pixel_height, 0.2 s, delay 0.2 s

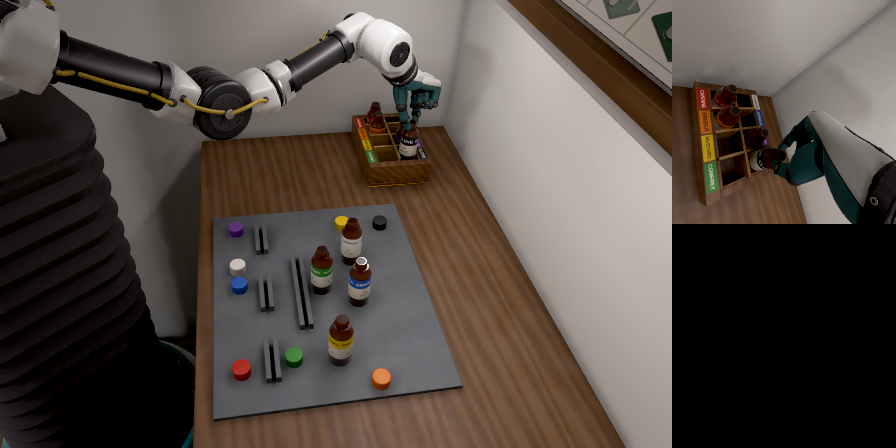R 175 596 980, 14 99 -8, 59 -2 81, 7, tips 15 30 124, 16 60 126, 7 45 63, -10 43 56, -22 42 51. Base. Camera 735, 2 67 74, 100 -3 0

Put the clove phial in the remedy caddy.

R409133108500500500493t501513496i502487496m500500500r500499500l501500500 B500500500
